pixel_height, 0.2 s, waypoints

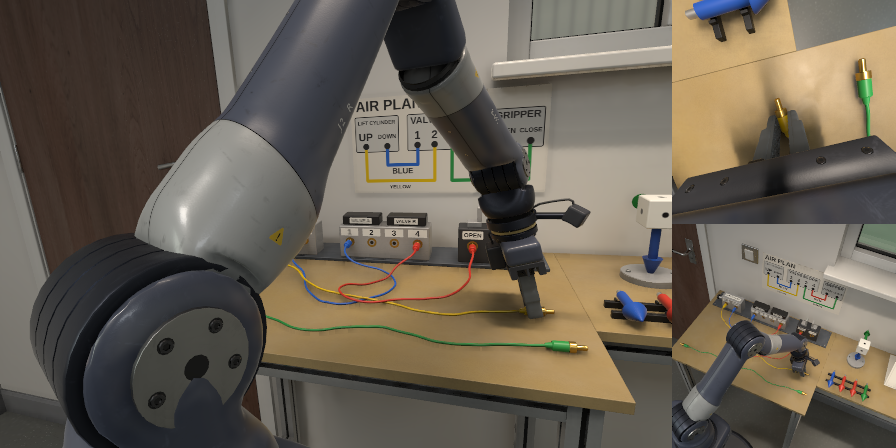R 286 302 575, 25 97 -6, -24 1 -97, 13. Camera 318, -2 25 97, 100 6 0

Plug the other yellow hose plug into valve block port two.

R531303019500500500487
